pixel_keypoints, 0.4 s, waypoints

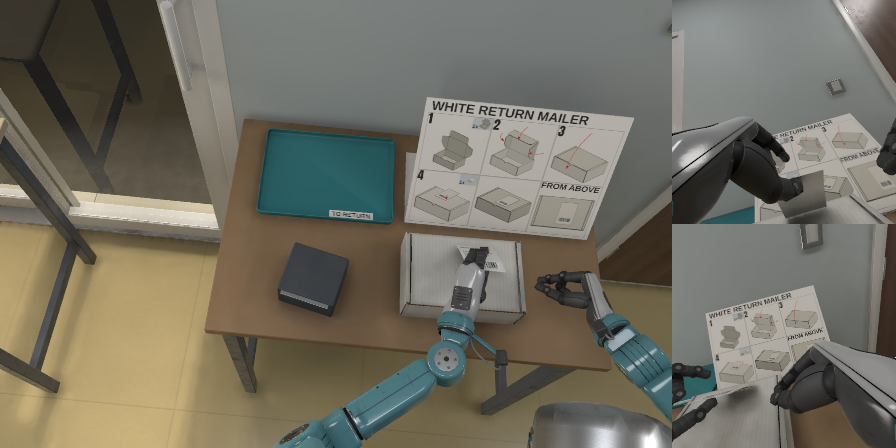R 399 116 1136, -75 -11 65, 47 -77 42, 0, tips 15 40 125, 16 53 126, 6 43 74. L 284 74 1130, 46 -38 80, 10 92 38, 17, tips 15 -24 125, 16 -69 126, 6 -44 74. Base. Camera 1997, 6 -45 -89

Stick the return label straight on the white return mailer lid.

R741558549678551546682540546t502517493i504482493m500500496 L624617521642583518642562520t500500499i500500500m500500500 B500500500
